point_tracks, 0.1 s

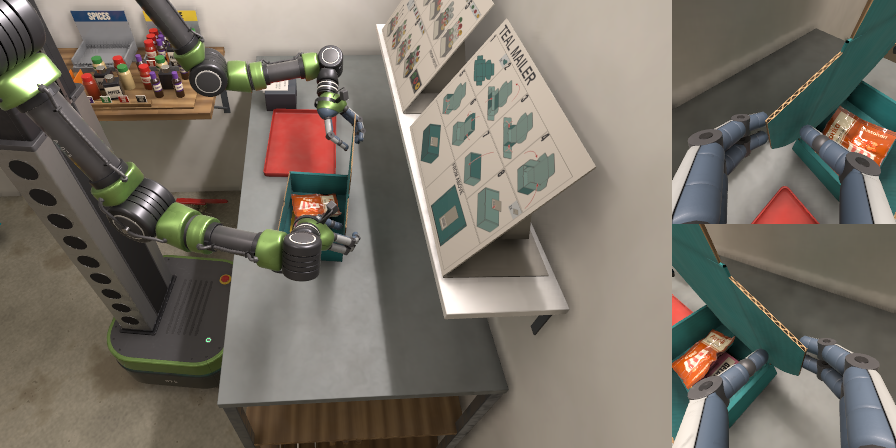R 20 21 1041, 58 1 81, 66 59 -48, 34, tips 0 -26 146, 12 25 146, -12 25 147. L 44 -236 1255, 50 86 10, -76 49 -43, 34, tips 0 26 146, 12 -25 146, -12 -25 146. Base. Camera 1806, 2 -64 -77
0: (311.5, 232.2, 0.943)
1: (335.8, 225.1, 1.054)
2: (350.9, 238.6, 1.028)
3: (0.000, -0.026, 0.146)
4: (0.012, 0.025, 0.146)
5: (-0.012, 0.025, 0.147)
10: (329.1, 103.1, 1.244)
11: (343.3, 144.2, 1.244)
12: (357.3, 136.4, 1.267)
13: (0.000, 0.026, 0.146)
14: (0.012, -0.025, 0.146)
15: (-0.012, -0.025, 0.146)
base: (0.000, 0.000, 0.000)

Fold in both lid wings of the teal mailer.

0: (310.8, 231.9, 0.943)
1: (335.3, 224.7, 1.053)
2: (350.4, 238.3, 1.027)
3: (0.000, -0.027, 0.146)
4: (0.012, 0.024, 0.146)
5: (-0.012, 0.024, 0.146)
10: (328.8, 102.9, 1.243)
11: (343.0, 144.0, 1.244)
12: (357.0, 136.2, 1.267)
13: (0.000, 0.026, 0.145)
